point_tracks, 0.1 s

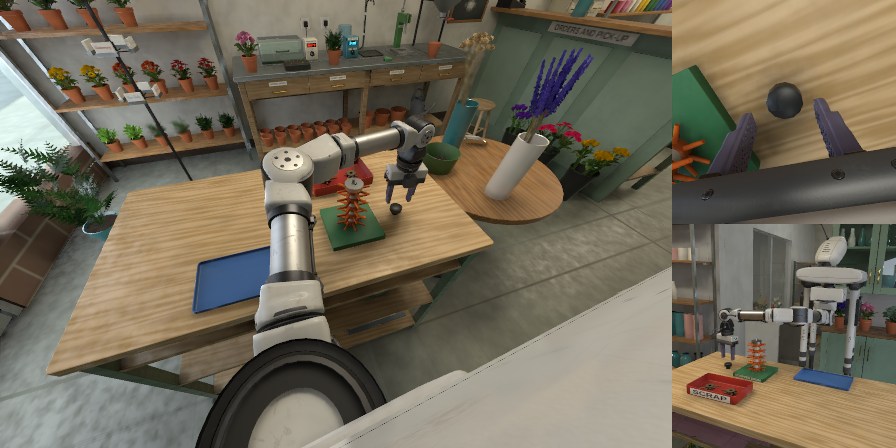R 204 -84 733, 0 67 75, 99 -10 9, 58. Base. Camera 559, 0 -66 -75
0: (406.4, 166.0, 0.643)
1: (385.9, 198.4, 0.729)
2: (408.9, 196.3, 0.737)
base: (0.000, 0.000, 0.000)

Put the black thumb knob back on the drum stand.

0: (405.8, 168.0, 0.649)
1: (385.6, 200.0, 0.735)
2: (408.4, 197.9, 0.742)
